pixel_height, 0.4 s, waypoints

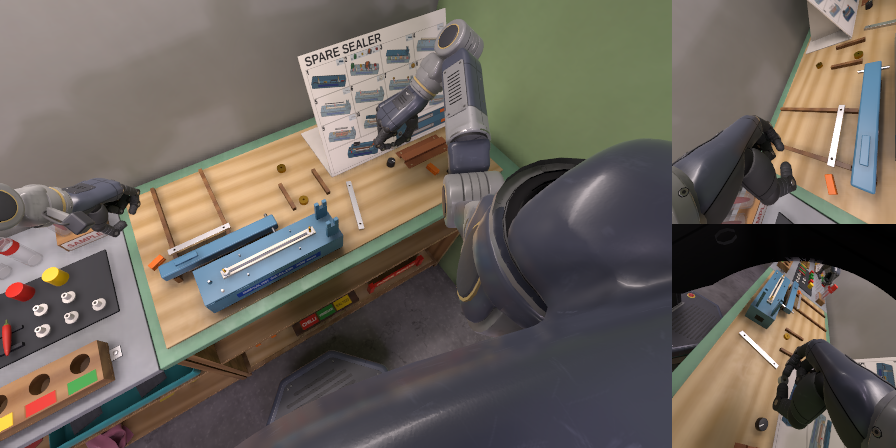R 132 543 522, 0 100 0, -93 1 -38, 3, tips 18 34 106, 19 59 107, 6 44 63, -10 41 57, -22 41 52. L -422 546 323, 0 100 0, -26 0 -97, 8, tips 17 -30 106, 18 -63 107, 7 -43 74, -10 -40 66, -21 -39 59. Base. Head -30 60. Camera 682, 0 87 50, 100 0 0

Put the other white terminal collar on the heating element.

R371161144500449501497t501504498i501496498m500500500r500501499l500501499 L129219136500500500500t500500499i500500500m500500500r500500500l500500500 B500500500
